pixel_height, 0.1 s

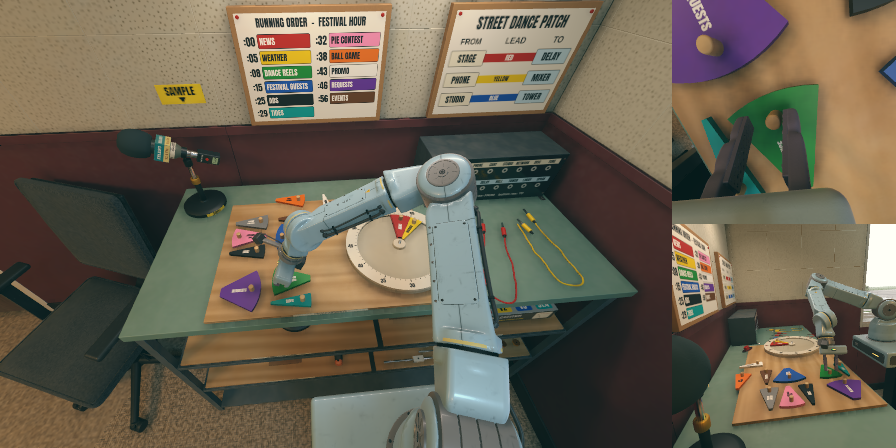R -157 654 467, -42 91 3, 9 0 100, 28. Camera 702, 0 71 71, 100 0 0

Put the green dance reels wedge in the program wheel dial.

R280273040500500500472
